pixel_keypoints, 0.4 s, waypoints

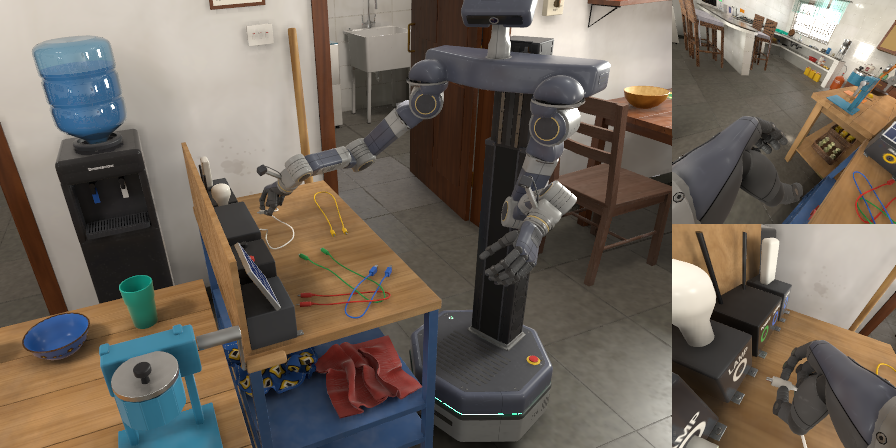R -235 -32 1734, -33 90 30, -37 -41 83, 1, tips 17 35 106, 21 56 108, 6 45 62, -11 44 55, -22 42 51. L 355 92 1220, -78 53 32, 4 -47 88, 60, tips 15 -9 125, 21 -84 126, 4 -85 125, -12 -85 122, -28 -87 109. Base. Camera 815, -6 -88 -46

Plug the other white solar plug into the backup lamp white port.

R435442499424493503424491499t501509496i500491495m500500500r501500500l500500500 L697517500647544500654572500t500500500i500499500m500500500r500500500l500500501 B500500500
